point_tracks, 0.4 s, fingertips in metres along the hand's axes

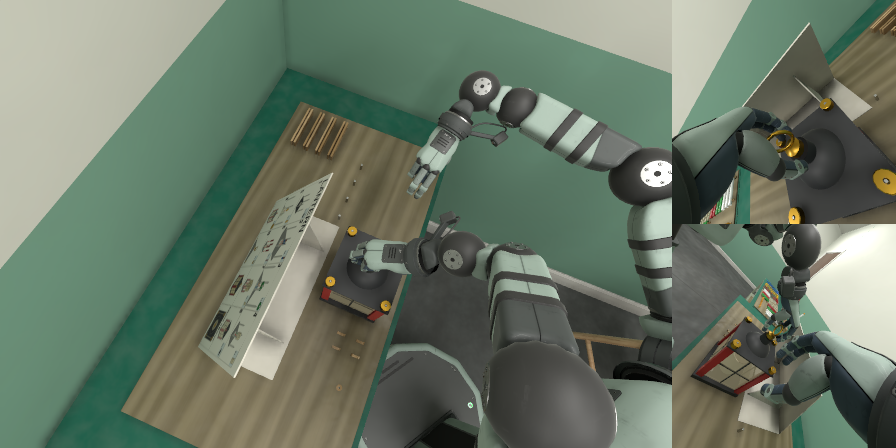R 172 -79 688, -27 58 77, -54 57 -62, 40, tips 12 13 104, 20 65 105, 5 65 105, -8 34 55. L 74 74 672, -15 36 92, 97 25 6, 40, tips 13 -12 105, 20 -65 105, 5 -66 105, -8 -34 55. Base. Camera 880, 8 -38 -92
0: (450.4, 139.4, 0.596)
1: (424.6, 177.6, 0.707)
2: (413.3, 192.0, 0.670)
3 thumb: (0.012, 0.013, 0.104)
4 index: (0.020, 0.065, 0.105)
5 middle: (0.005, 0.065, 0.105)
6 ring: (-0.008, 0.034, 0.055)
10: (390.1, 241.3, 0.561)
11: (386.7, 263.7, 0.673)
12: (357.6, 256.4, 0.670)
13 thumb: (0.013, -0.012, 0.105)
14 index: (0.020, -0.065, 0.105)
15 middle: (0.005, -0.066, 0.105)
16 ring: (-0.008, -0.034, 0.055)
base: (0.000, 0.000, 0.000)

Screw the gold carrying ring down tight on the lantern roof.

0: (450.3, 139.3, 0.596)
1: (424.7, 177.5, 0.707)
2: (413.4, 191.8, 0.670)
6 ring: (-0.009, 0.034, 0.055)
10: (389.8, 241.9, 0.562)
11: (383.0, 264.9, 0.673)
12: (361.1, 255.2, 0.673)
13 thumb: (0.013, -0.020, 0.105)
14 index: (0.020, -0.058, 0.105)
15 middle: (0.005, -0.059, 0.105)
